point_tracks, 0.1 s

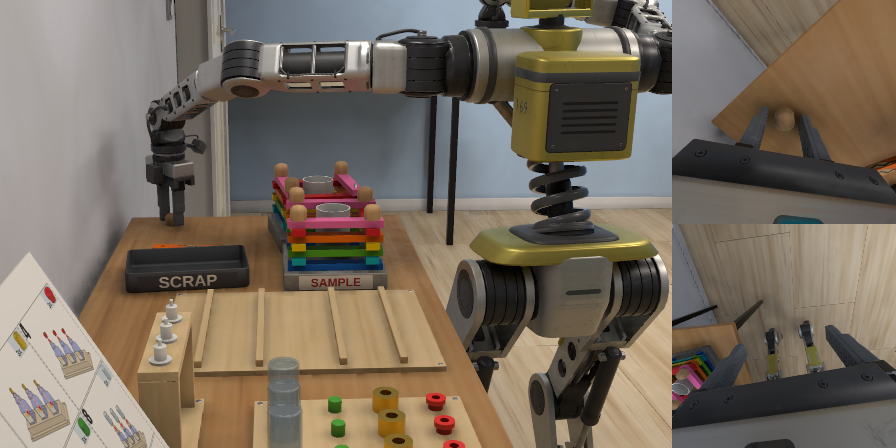R 321 -276 1921, -1 96 28, 98 -5 19, 110. L -333 -14 1839, -1 96 28, 65 21 -73, 42. Base. Camera 509, 1 -96 -28
0: (490.1, 34.6, 1.887)
1: (457.5, 92.9, 1.908)
2: (515.9, 91.8, 1.933)
10: (168.1, 158.0, 1.806)
11: (178.9, 219.3, 1.816)
12: (162.7, 212.9, 1.862)
base: (0.000, 0.000, 0.000)

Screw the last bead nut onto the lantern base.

0: (490.0, 34.6, 1.887)
1: (457.5, 93.0, 1.909)
2: (515.9, 91.8, 1.933)
10: (168.2, 158.0, 1.806)
11: (173.6, 217.3, 1.831)
12: (167.8, 215.0, 1.847)
